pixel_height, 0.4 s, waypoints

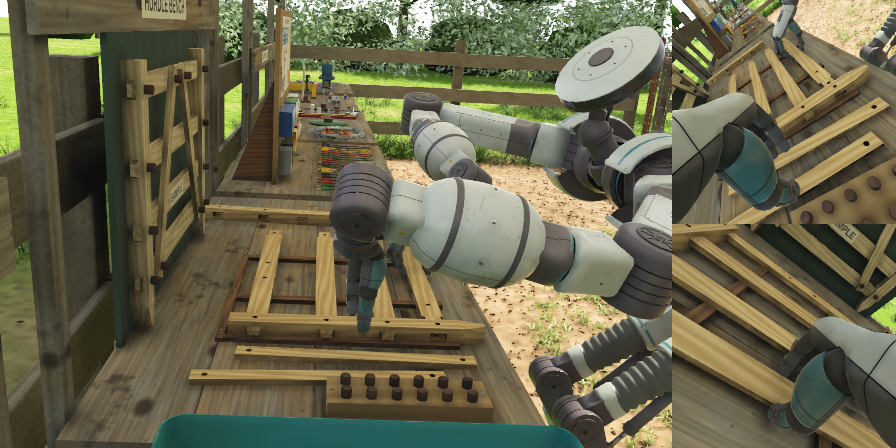R 220 557 1510, -1 100 1, -100 -1 -3, 38, tips 21 26 153, 30 85 154, 6 86 155. L 67 452 996, 0 100 0, 1 0 -100, 42, tips 21 -27 153, 30 -90 154, 6 -89 154. Base. Camera 588, 1 29 96, 100 -5 0

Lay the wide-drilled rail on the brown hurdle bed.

R414267032500500500485t502520496i500487497m500492498 L362312136500500500501t500500500i500500500m500500500 B500500500
